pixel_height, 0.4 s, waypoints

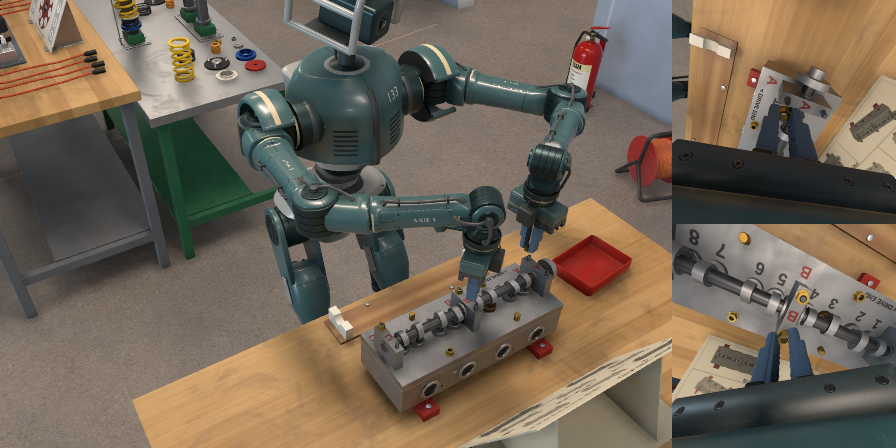R 252 957 933, 0 100 0, 39 0 92, 12. L 391 956 1068, 0 100 0, 63 0 -78, 12. Base. Camera 1162, -1 64 77, 100 2 0

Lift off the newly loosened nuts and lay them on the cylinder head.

R441280202500500500488 L510245198500505500488 B500500500
